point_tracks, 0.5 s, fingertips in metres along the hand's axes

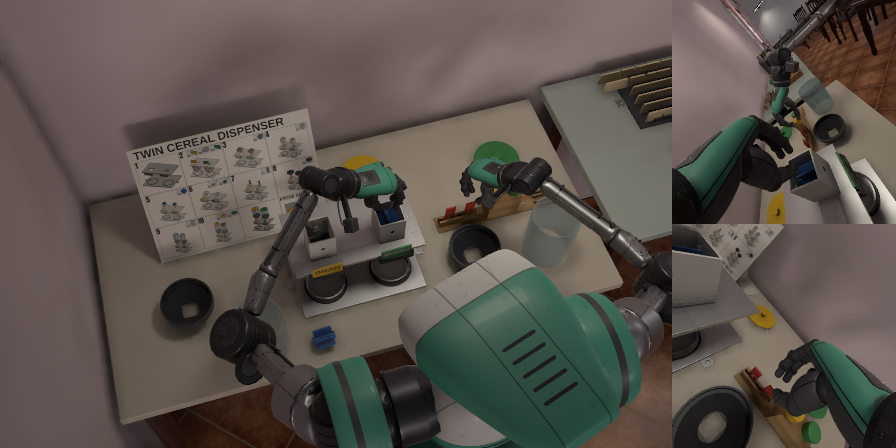R 319 -66 1826, -4 49 87, -62 -70 37, 15, tips 15 32 124, 24 61 125, 7 62 125, -10 40 66, -21 39 59. L 110 -44 1682, 22 36 91, -90 44 4, 14, tips 15 -32 124, 23 -62 126, 6 -62 125, -10 -40 65, -21 -39 59. Base. Camera 2464, -2 -50 -86
0: (484.2, 165.1, 1.722)
1: (478.6, 199.3, 1.820)
2: (468.3, 189.0, 1.833)
3 thumb: (0.015, 0.032, 0.124)
4 index: (0.024, 0.061, 0.125)
5 middle: (0.007, 0.062, 0.125)
6 ring: (-0.010, 0.040, 0.066)
7 little: (-0.021, 0.039, 0.059)
10: (377.0, 178.9, 1.573)
11: (379.5, 205.9, 1.682)
12: (394.0, 198.8, 1.681)
13 thumb: (0.015, -0.032, 0.124)
14 index: (0.023, -0.062, 0.126)
15 middle: (0.006, -0.062, 0.125)
16 ring: (-0.010, -0.040, 0.065)
17 little: (-0.021, -0.039, 0.059)
base: (0.000, 0.000, 0.000)

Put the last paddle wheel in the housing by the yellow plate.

0: (484.0, 165.3, 1.721)
1: (478.4, 199.5, 1.819)
2: (468.2, 189.1, 1.832)
10: (366.4, 210.2, 1.559)
11: (368.1, 230.1, 1.673)
12: (380.2, 218.3, 1.675)
13 thumb: (0.015, -0.031, 0.125)
14 index: (0.023, -0.063, 0.126)
15 middle: (0.006, -0.062, 0.126)
16 ring: (-0.010, -0.040, 0.066)
17 little: (-0.021, -0.039, 0.060)
